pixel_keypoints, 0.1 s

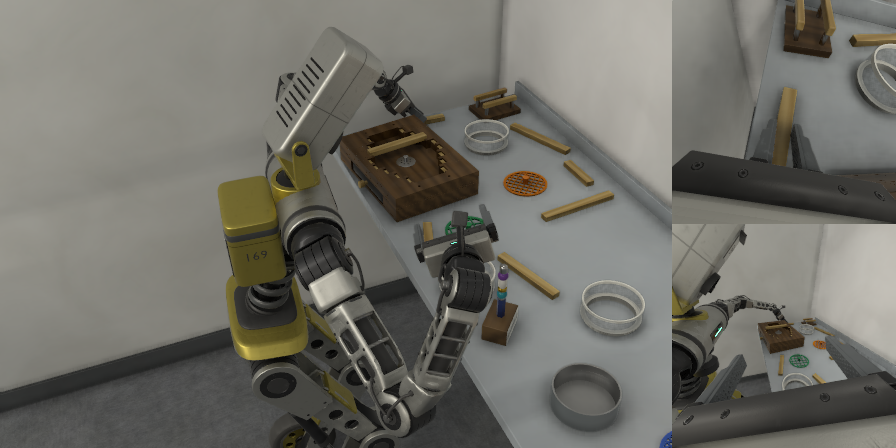R 207 -4 1342, 0 -51 86, 94 -29 -18, 110. L 258 -329 2279, 72 44 54, 23 58 -78, 21. Base. Camera 1174, -8 -79 -61

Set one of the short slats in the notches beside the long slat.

R622550500 L556301497584335500582330493 B500500500
